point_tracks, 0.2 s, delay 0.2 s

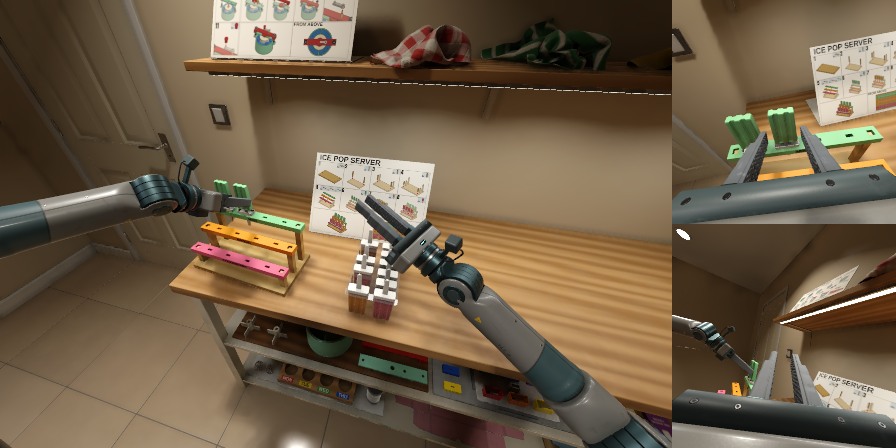R 69 -46 593, -69 -65 32, 69 -46 56, 26. L -299 -71 777, 29 -5 96, 94 21 -28, 60. Base. Head 14 37. Camera 1492, 0 -80 -60
0: (405.1, 237.8, 0.554)
1: (358.5, 207.2, 0.580)
2: (370.9, 199.1, 0.606)
10: (205.5, 197.7, 0.662)
11: (247.3, 202.0, 0.766)
12: (225.4, 197.1, 0.788)
base: (0.000, 0.000, 0.000)
head: (0.250, 0.645)

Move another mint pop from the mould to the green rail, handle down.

0: (405.2, 237.8, 0.554)
1: (358.6, 207.2, 0.580)
2: (370.9, 199.1, 0.605)
10: (194.6, 177.6, 0.616)
11: (240.6, 185.3, 0.720)
12: (217.6, 180.7, 0.742)
head: (0.250, 0.647)
